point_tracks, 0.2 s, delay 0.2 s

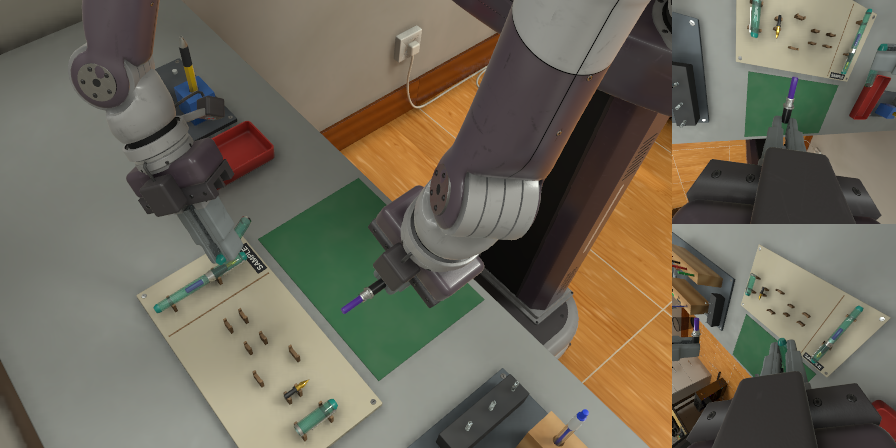R -128 26 713, 40 79 47, -87 16 46, 11. L 61 53 658, -21 34 92, -59 -79 16, 9. Base. Camera 721, 0 -58 -81
0: (167.3, 157.5, 0.656)
1: (233.2, 243.9, 0.706)
2: (211.9, 247.8, 0.720)
10: (433.1, 237.2, 0.548)
11: (384.7, 262.6, 0.660)
12: (401.3, 284.5, 0.656)
base: (0.000, 0.000, 0.000)

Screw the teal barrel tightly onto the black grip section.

0: (160.8, 143.0, 0.658)
1: (220.8, 238.8, 0.690)
2: (212.7, 238.1, 0.706)
10: (394.5, 187.9, 0.572)
11: (356.5, 223.5, 0.684)
12: (367.6, 238.2, 0.681)
